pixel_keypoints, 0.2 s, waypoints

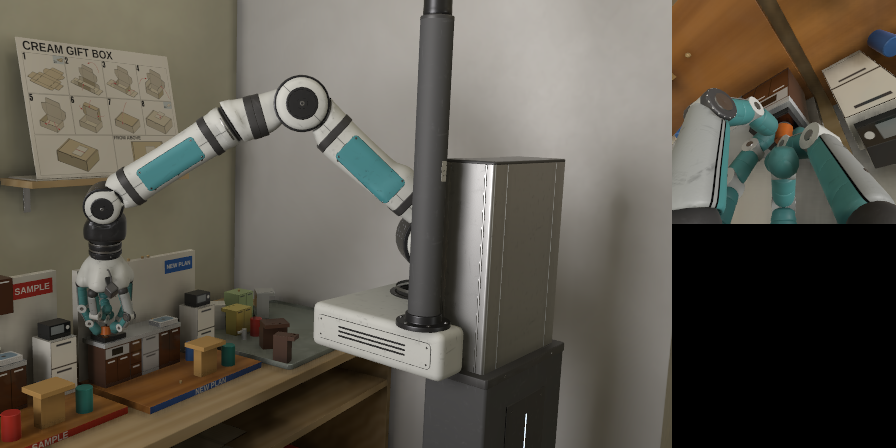R -449 200 1360, -9 95 30, -86 -23 46, 24, tips 0 -23 133, -13 4 121, 9 13 150, 12 -17 93, -15 -6 150. Base. Camera 534, 3 -99 -14

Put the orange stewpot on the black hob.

R270566500277654503266647498t500500500i498501498m494495497r500500501l507504497 B500500500
